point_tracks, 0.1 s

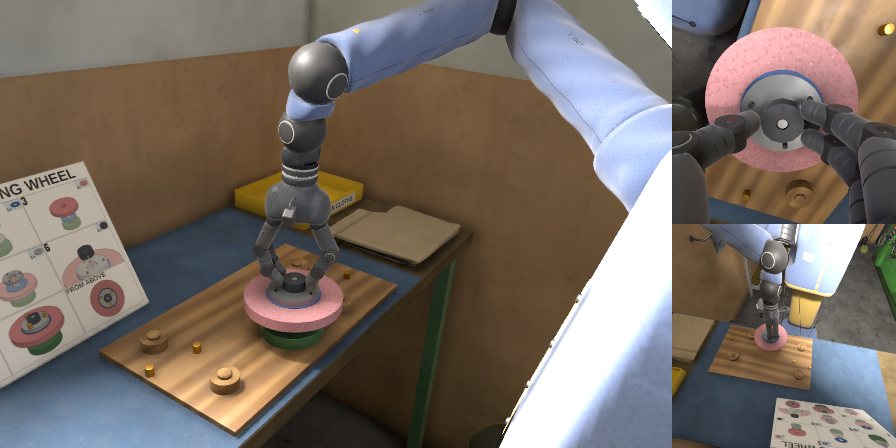R -75 88 982, -8 90 42, -98 -16 14, 39, tips 0 -34 176, 15 25 178, -15 28 178. Base. Camera 632, 7 -91 -42
0: (296.6, 210.8, 0.931)
1: (308.9, 275.1, 0.978)
2: (277.0, 269.5, 0.986)
3: (0.000, -0.034, 0.176)
4: (0.015, 0.025, 0.178)
5: (-0.015, 0.028, 0.178)
base: (0.000, 0.000, 0.000)

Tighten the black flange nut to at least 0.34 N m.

0: (296.8, 209.9, 0.930)
1: (310.0, 274.5, 0.976)
2: (276.4, 268.6, 0.985)
3: (0.000, -0.035, 0.175)
4: (0.015, 0.027, 0.177)
5: (-0.015, 0.031, 0.178)
